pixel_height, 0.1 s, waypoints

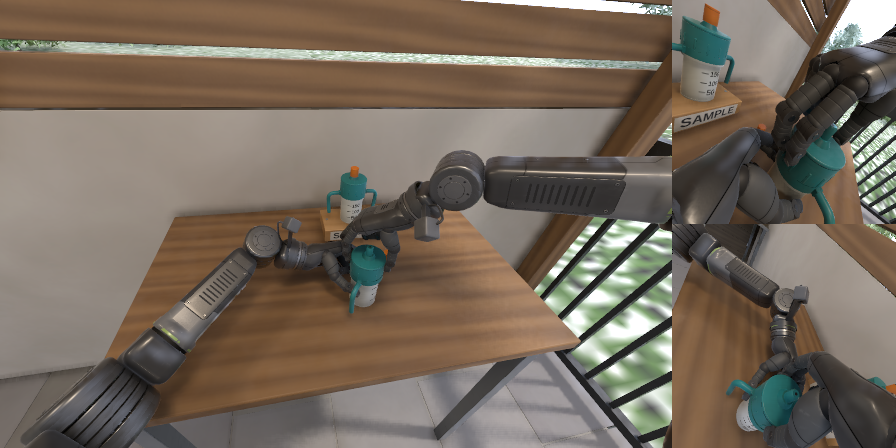R 80 368 359, 0 100 -1, -90 1 43, 60, tips 15 9 125, 24 84 125, 6 84 125, -10 42 56, -22 42 51. L 76 435 362, 75 45 -49, -55 0 -84, 51, tips 14 -13 124, 24 -79 125, 6 -79 126, -10 -43 56, -22 -42 51. Camera 487, 3 62 78, 100 -4 0

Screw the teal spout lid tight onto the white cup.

R367258119500523499485t504533494i499482498m500485497r500500500l500500500 L362279052501500501486t502466492i499516497m500517496r500500500l501502501
